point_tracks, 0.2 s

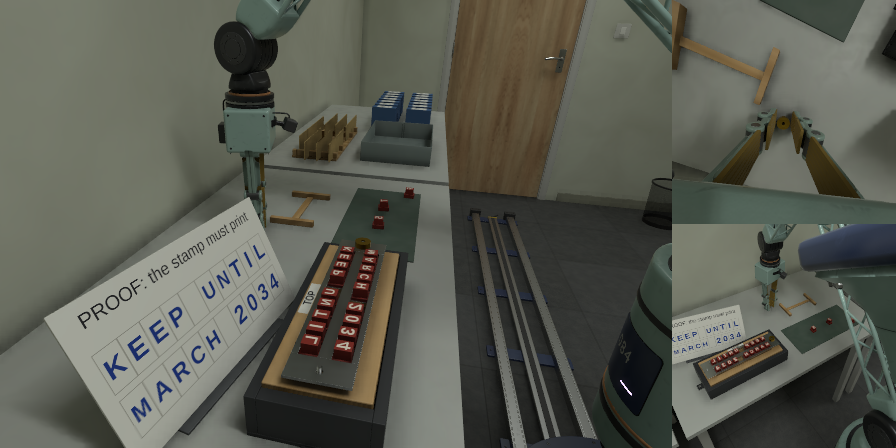R -166 -6 890, -3 90 43, 4 43 -90, 30. Base. Camera 413, 3 -90 -43
0: (253.1, 165.4, 0.838)
1: (257.8, 215.1, 0.912)
2: (254.9, 225.1, 0.867)
base: (0.000, 0.000, 0.000)

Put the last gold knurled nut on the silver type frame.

0: (253.0, 165.4, 0.838)
1: (257.5, 216.1, 0.908)
2: (255.2, 224.1, 0.872)
